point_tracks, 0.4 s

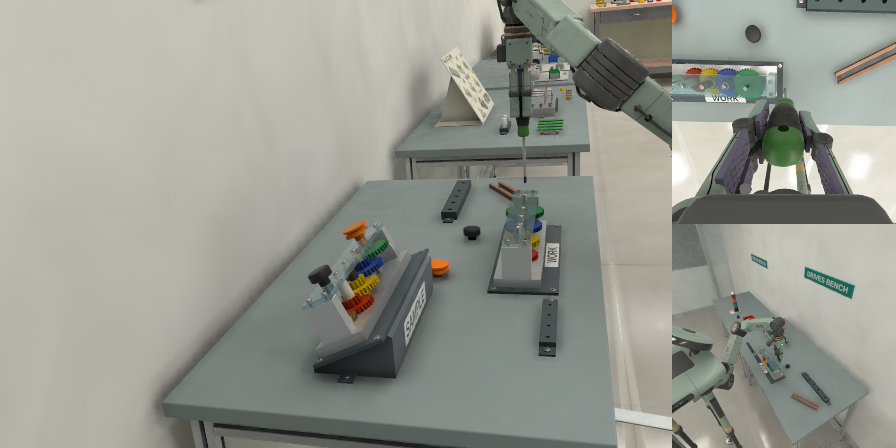R 404 -256 1516, 11 94 31, 29 -33 90, 33. Base. Camera 568, -11 -94 -32
0: (518.8, 49.4, 1.478)
1: (519.7, 107.8, 1.492)
2: (520.9, 103.5, 1.540)
base: (0.000, 0.000, 0.000)

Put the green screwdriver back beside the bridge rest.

0: (529.7, 46.0, 1.522)
1: (533.9, 101.2, 1.551)
2: (527.7, 100.4, 1.568)
